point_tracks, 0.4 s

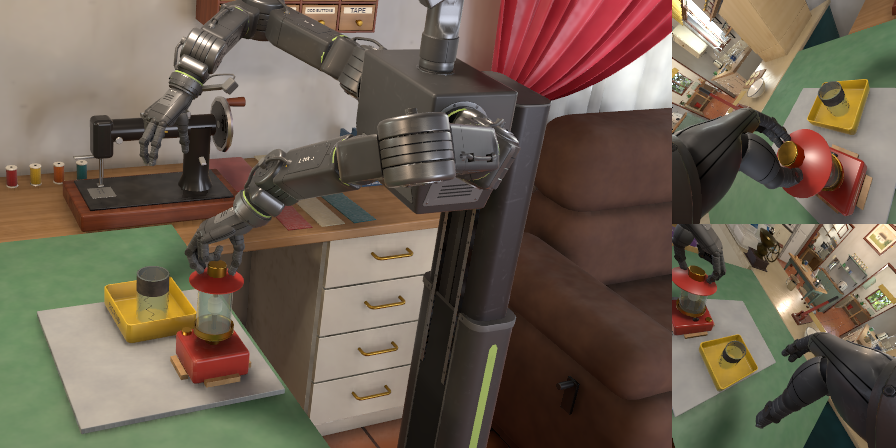R -311 -131 1716, -11 90 42, -59 29 -76, 78, tips 13 -6 105, 20 85 105, 5 84 105, -8 34 55, -18 32 50. L -195 70 1521, -10 90 42, 99 11 0, 37, tips 13 -15 105, 20 -64 105, 6 -65 105, -8 -34 55, -18 -33 50. Base. Camera 1793, 11 -90 -42
0: (168.7, 89.9, 1.666)
1: (185.6, 146.4, 1.753)
2: (147.1, 158.5, 1.679)
3: (0.013, -0.006, 0.105)
4: (0.020, 0.085, 0.105)
5: (0.005, 0.084, 0.105)
6: (-0.008, 0.034, 0.055)
7: (-0.018, 0.032, 0.050)
10: (219.3, 199.1, 1.470)
11: (233.1, 268.0, 1.521)
12: (198.4, 264.0, 1.521)
13: (0.013, -0.015, 0.105)
14: (0.020, -0.064, 0.105)
15: (0.006, -0.065, 0.105)
16: (-0.008, -0.034, 0.055)
17: (-0.018, -0.033, 0.050)
base: (0.000, 0.000, 0.000)

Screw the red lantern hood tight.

0: (168.6, 89.8, 1.666)
1: (185.5, 146.4, 1.754)
2: (147.0, 158.5, 1.680)
7: (-0.018, 0.032, 0.049)
10: (219.4, 199.0, 1.470)
11: (228.1, 260.3, 1.543)
12: (202.9, 271.0, 1.501)
13: (0.013, -0.014, 0.105)
17: (-0.018, -0.033, 0.049)
